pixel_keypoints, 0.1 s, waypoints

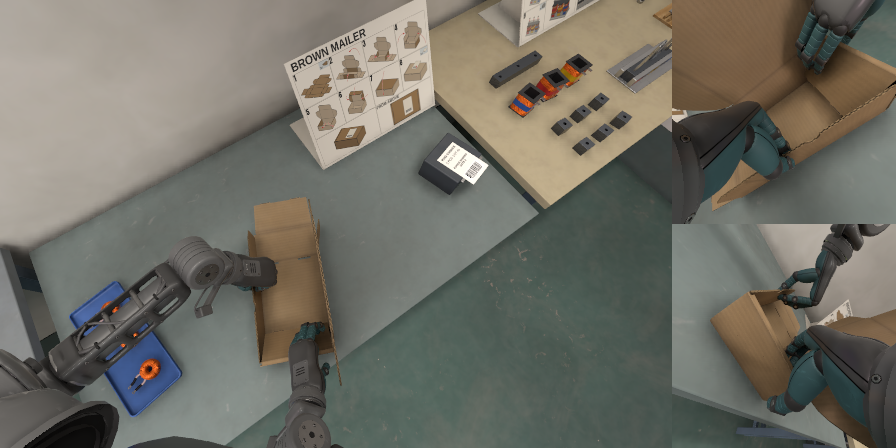R -39 277 727, 36 7 93, -41 -89 22, 61, tips 15 9 124, 21 86 125, 4 84 125, -13 85 121. L -181 146 778, -20 38 90, -96 9 -25, 0, tips 15 -31 123, 20 -42 123, 3 -44 123, -12 -44 120. Base. Head 26 69. Camera 1618, 0 -36 -93

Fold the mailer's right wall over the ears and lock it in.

R456710499483715502472665502t500500500i500497500m500499500r500499501 L423575512419595510427593510t504471489i499512494m502505497r500502499 B500500500
